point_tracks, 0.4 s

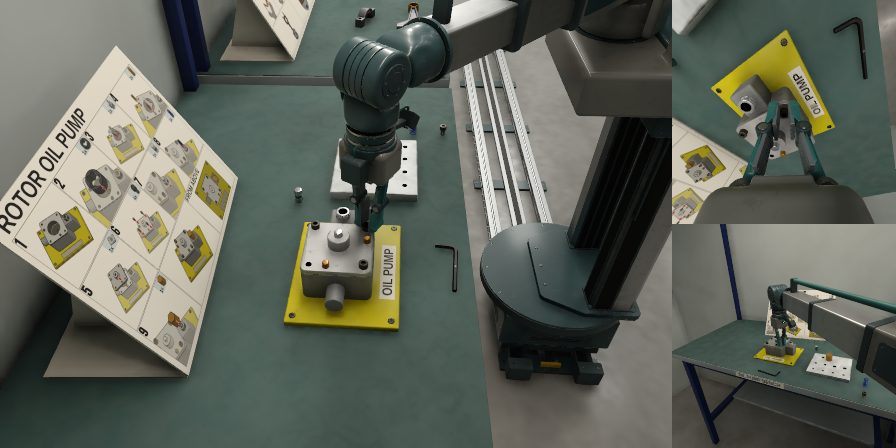R 48 -10 801, 3 74 67, 81 37 -45, 11. Base. Camera 1477, -3 -74 -67
0: (369.3, 147.9, 0.721)
1: (359.3, 212.6, 0.808)
2: (377.0, 220.3, 0.794)
base: (0.000, 0.000, 0.000)

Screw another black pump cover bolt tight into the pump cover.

0: (370.3, 148.7, 0.719)
1: (362.1, 209.6, 0.813)
2: (376.7, 225.5, 0.786)
